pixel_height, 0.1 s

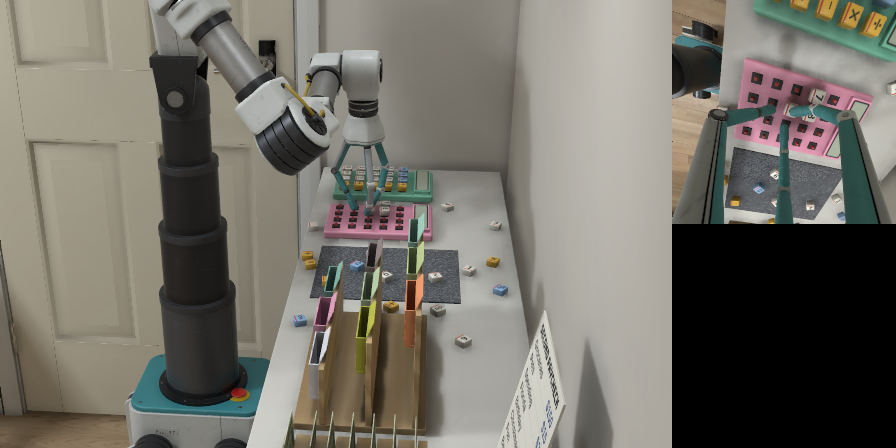R 57 811 1882, 2 100 1, 95 -2 -32, 26, tips 0 -21 200, 14 9 196, -17 10 199. Base. Camera 853, 0 41 91, 100 0 0

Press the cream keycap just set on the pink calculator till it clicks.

R361215022498500502503t500501500i505502505m500500500 B500500500
